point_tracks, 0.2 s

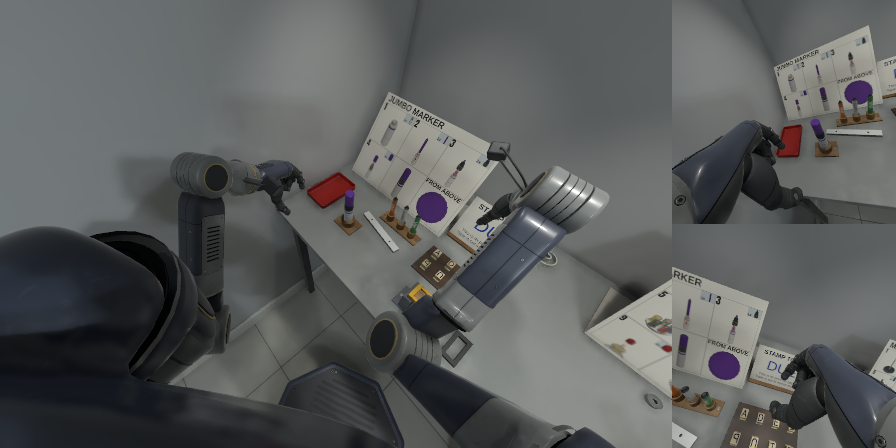R 338 -18 548, -16 35 92, 85 -42 31, 21, tips 15 22 124, 15 72 125, 7 43 74, -10 41 66, -21 39 60. L -102 -65 604, 26 51 82, -38 84 -39, 42, tips 15 -8 125, 15 -85 126, 7 -44 74, -10 -40 66, -21 -39 59. Base. Camera 681, 0 -59 -81
0: (539.3, 188.6, 0.437)
1: (482.9, 218.6, 0.541)
2: (495.1, 210.9, 0.554)
3: (0.015, 0.022, 0.124)
4: (0.015, 0.072, 0.125)
5: (0.007, 0.043, 0.074)
6: (-0.010, 0.041, 0.066)
7: (-0.021, 0.039, 0.060)
10: (269.3, 160.9, 0.505)
11: (287.1, 206.5, 0.592)
12: (298.5, 186.2, 0.616)
13: (0.015, -0.008, 0.125)
14: (0.015, -0.085, 0.126)
15: (0.007, -0.044, 0.074)
16: (-0.010, -0.040, 0.066)
17: (-0.021, -0.039, 0.059)
base: (0.000, 0.000, 0.000)

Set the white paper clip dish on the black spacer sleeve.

0: (551.9, 197.7, 0.446)
1: (490.9, 227.5, 0.547)
2: (508.7, 215.9, 0.567)
3: (0.015, 0.007, 0.124)
4: (0.015, 0.087, 0.125)
10: (269.4, 160.9, 0.505)
11: (287.2, 206.4, 0.592)
12: (298.5, 186.3, 0.616)
16: (-0.010, -0.040, 0.065)
